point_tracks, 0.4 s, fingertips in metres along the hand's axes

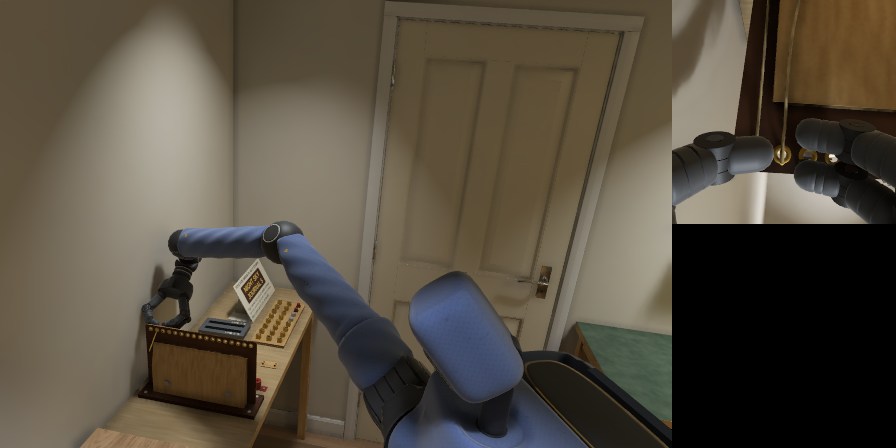R -542 320 1532, -19 81 -55, 98 13 -14, 14, tips 0 -19 158, 15 17 160, -15 18 160. Base. Camera 1073, 7 -94 -33
0: (173.5, 292.3, 1.599)
1: (154.1, 326.0, 1.535)
2: (164.2, 327.7, 1.530)
3 thumb: (0.000, -0.019, 0.158)
4 index: (0.015, 0.017, 0.160)
5 middle: (-0.015, 0.018, 0.160)
base: (0.000, 0.000, 0.000)

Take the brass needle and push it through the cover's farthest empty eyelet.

0: (173.2, 291.1, 1.595)
1: (154.2, 325.2, 1.534)
2: (164.3, 326.9, 1.529)
3 thumb: (0.000, -0.019, 0.159)
5 middle: (-0.015, 0.017, 0.160)
